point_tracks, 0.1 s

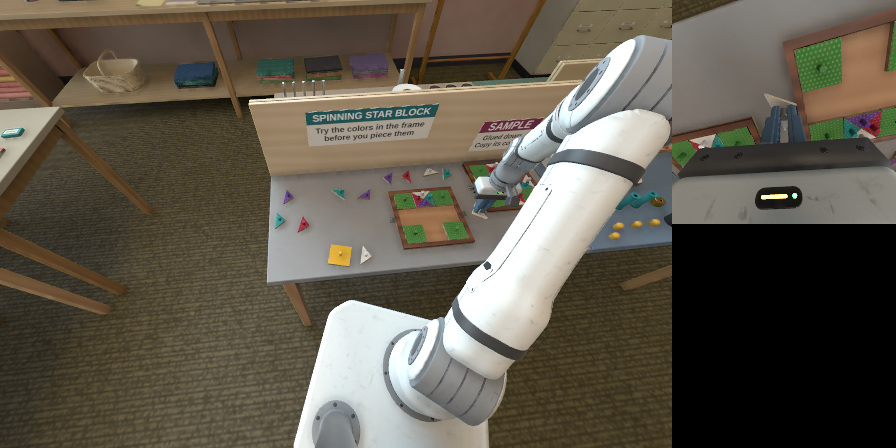R 459 -49 811, 0 54 84, -100 -5 3, 9. Base. Camera 736, 0 -54 -84
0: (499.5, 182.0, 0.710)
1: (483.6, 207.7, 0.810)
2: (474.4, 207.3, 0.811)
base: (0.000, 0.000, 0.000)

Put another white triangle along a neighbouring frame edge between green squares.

0: (480.9, 179.2, 0.731)
1: (466.0, 204.6, 0.831)
2: (459.7, 203.6, 0.833)
